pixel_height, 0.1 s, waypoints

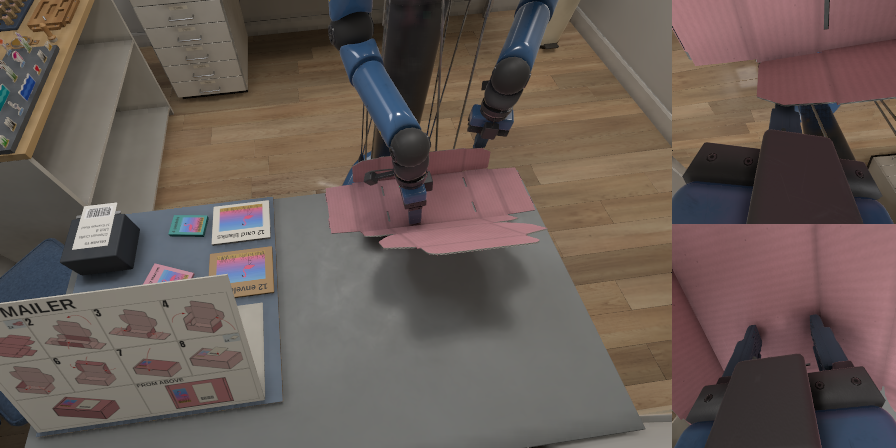R 169 744 480, 17 99 2, 11 0 -99, 62. L 363 728 657, 1 100 0, -98 1 22, 0. Base. Camera 761, -2 86 50, 100 2 0

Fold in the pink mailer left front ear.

R409208007500499500501 L483159057499501501500 B501500500
